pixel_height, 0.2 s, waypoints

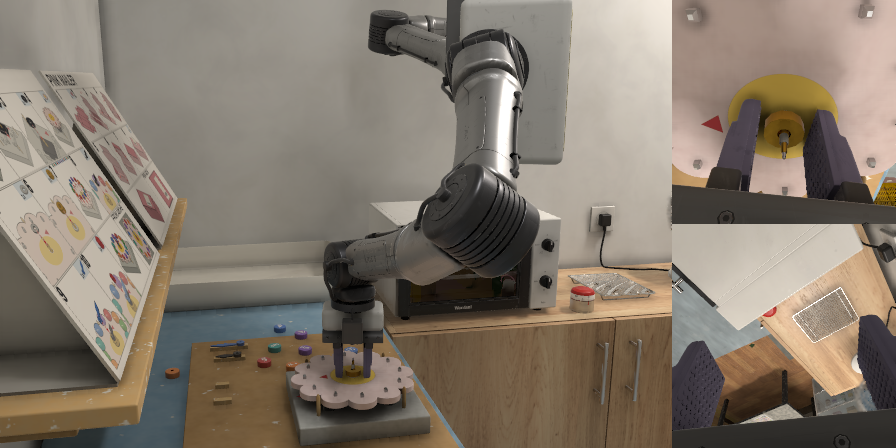R 451 54 1896, 0 100 0, 27 0 96, 94. L 23 455 1010, 0 100 0, 100 0 -4, 33. Base. Camera 542, 0 21 98, 100 1 0

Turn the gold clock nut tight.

L352365087500443500500 B500500500
